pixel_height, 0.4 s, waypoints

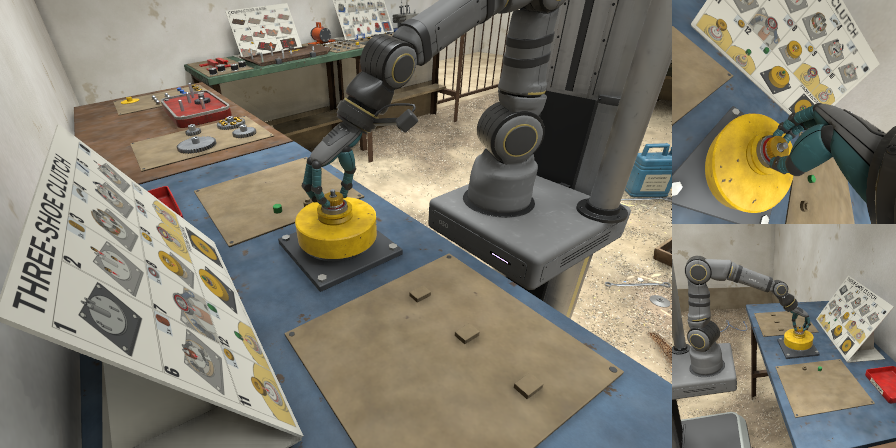R -29 302 554, 0 100 0, -94 0 -35, 23, tips 6 21 104, 22 55 105, 5 58 106. Base. Camera 405, -4 54 84, 100 8 0

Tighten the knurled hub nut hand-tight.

R332195103500539500484t513524492i497488496m499488496 B500500500
